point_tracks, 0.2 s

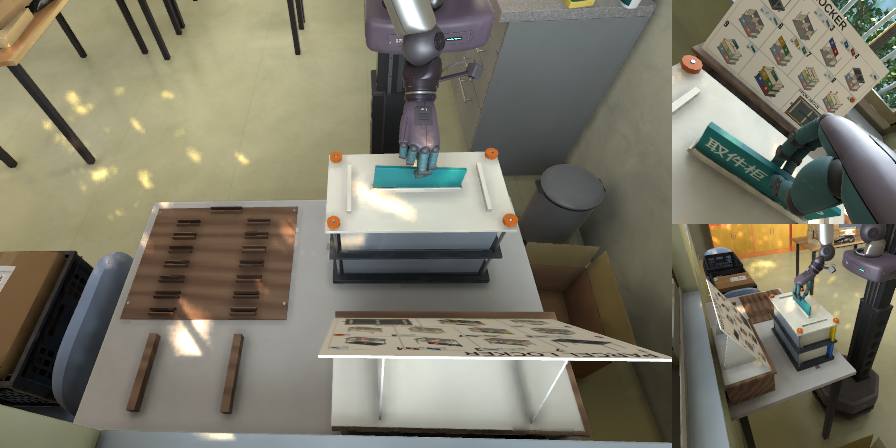R 178 -117 817, 0 63 78, 0 78 -63, 4, tips 16 38 122, 23 57 124, 6 56 124, -10 43 56, -22 42 51. Base. Camera 917, -6 -57 -82
0: (430.7, 119.2, 0.724)
1: (419.1, 163.2, 0.825)
2: (420.7, 171.0, 0.810)
3: (0.016, 0.038, 0.122)
4: (0.023, 0.057, 0.124)
5: (0.006, 0.056, 0.124)
6: (-0.010, 0.043, 0.056)
7: (-0.022, 0.042, 0.051)
base: (0.000, 0.000, 0.000)

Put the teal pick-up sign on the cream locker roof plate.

0: (427.0, 121.3, 0.728)
1: (418.1, 165.4, 0.827)
2: (419.4, 172.0, 0.815)
3: (0.016, 0.045, 0.120)
4: (0.023, 0.053, 0.123)
5: (0.006, 0.052, 0.122)
7: (-0.021, 0.042, 0.051)
